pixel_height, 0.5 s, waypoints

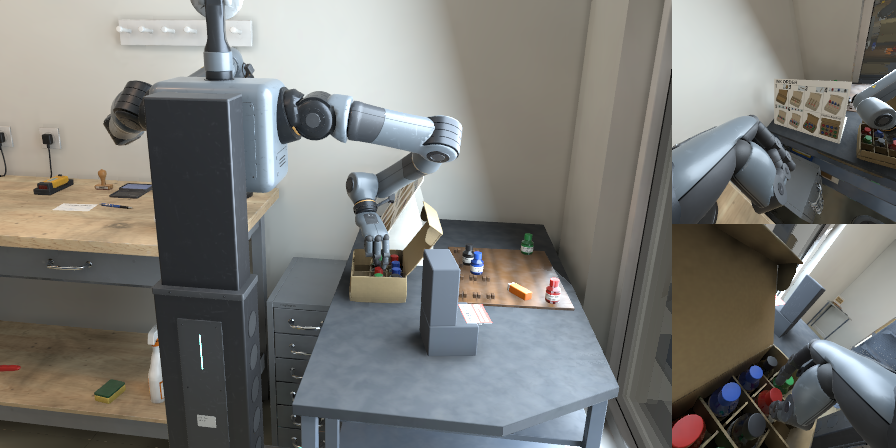R 116 640 1529, 3 100 -9, 23 -10 -97, 13, tips 17 25 124, 25 63 125, 6 45 64, -14 43 57. L -188 328 1803, 14 95 -29, -74 -9 -67, 0, tips 24 -44 80, 23 -47 124, 6 -44 75, -13 -40 67. Base. Camera 723, 0 33 94, 100 0 0

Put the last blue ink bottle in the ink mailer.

R402199252506533498509t500495500i501508500m500499510r500498509 L271127396t500500500i500500500m500500500r500500500 B500500500
